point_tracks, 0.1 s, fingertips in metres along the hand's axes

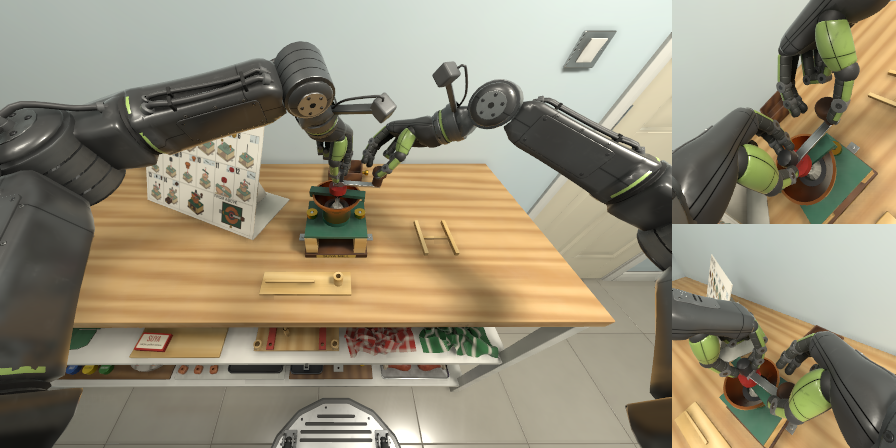R 81 -123 498, -60 69 40, -34 -67 66, 37, tips 15 21 124, 24 73 125, 6 73 126, -10 41 66, -22 39 59. L 6 -108 501, 0 70 71, -30 68 -67, 19, tips 15 -29 124, 24 -62 125, 6 -63 125, -10 -41 66, -21 -39 59. Base. Head 0 46. Camera 498, 0 -70 -72
0: (415.2, 115.6, 0.450)
1: (379.6, 172.0, 0.479)
2: (367.6, 158.4, 0.517)
3 thumb: (0.015, 0.021, 0.124)
4 index: (0.024, 0.073, 0.125)
5 middle: (0.006, 0.073, 0.126)
6 ring: (-0.010, 0.041, 0.066)
7 little: (-0.022, 0.039, 0.059)
10: (338.5, 114.2, 0.416)
11: (335.2, 177.3, 0.488)
12: (340.5, 167.5, 0.514)
13 thumb: (0.015, -0.029, 0.124)
14 index: (0.024, -0.062, 0.125)
15 middle: (0.006, -0.063, 0.125)
16 ring: (-0.010, -0.041, 0.066)
17 little: (-0.021, -0.039, 0.059)
base: (0.000, 0.000, 0.000)
head: (0.001, 0.798)

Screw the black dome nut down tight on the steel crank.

0: (414.8, 115.6, 0.451)
1: (379.2, 172.0, 0.480)
2: (367.4, 158.5, 0.517)
3 thumb: (0.015, 0.021, 0.125)
5 middle: (0.006, 0.072, 0.126)
7 little: (-0.021, 0.039, 0.059)
10: (337.6, 114.5, 0.416)
11: (330.9, 176.3, 0.491)
12: (342.6, 168.9, 0.511)
13 thumb: (0.015, -0.030, 0.124)
14 index: (0.024, -0.063, 0.125)
15 middle: (0.006, -0.062, 0.125)
head: (0.002, 0.798)
